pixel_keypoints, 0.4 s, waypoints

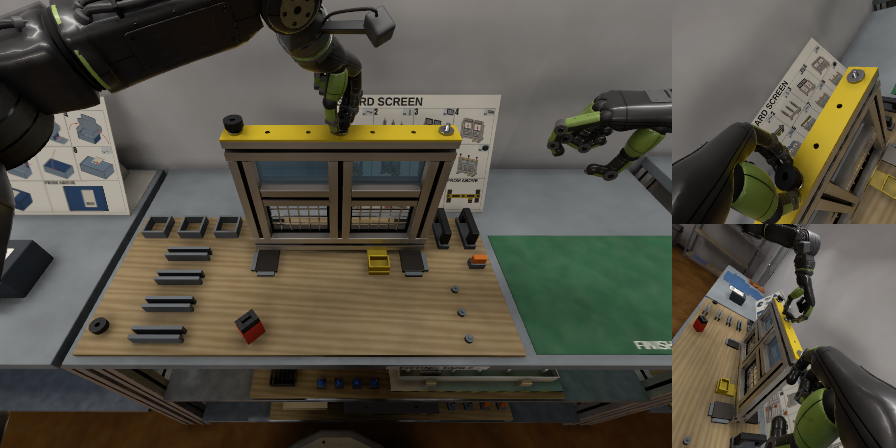R 339 -86 451, -32 53 79, -88 -47 -5, 25, tips 16 19 106, 17 75 108, 6 44 74, -10 40 66, -22 39 59. L 7 -173 512, -1 66 75, -47 66 -59, 25, tips 16 -26 124, 23 -67 125, 6 -66 124, -10 -43 56, -22 -42 51. Base. Head 0 49. Camera 626, 0 -66 -75

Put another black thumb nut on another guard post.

R823306500744423500715399499t500500500i500500500m500500499r500500500l500500500 L505224501495346520511342481t499489497i500507498m501503499r500500500l501501501 B500500500
